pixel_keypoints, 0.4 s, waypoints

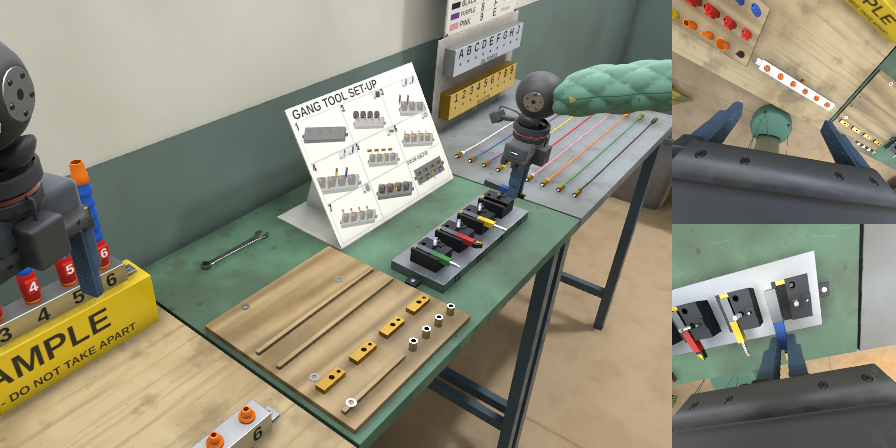R 372 -70 1237, -5 82 57, 65 -40 64, 11. L -258 86 522, 0 85 53, 39 -49 78, 110. Camera 1559, 0 -85 -53

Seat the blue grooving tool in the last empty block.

R690382513674461514680455511 L166468501259583500146720500
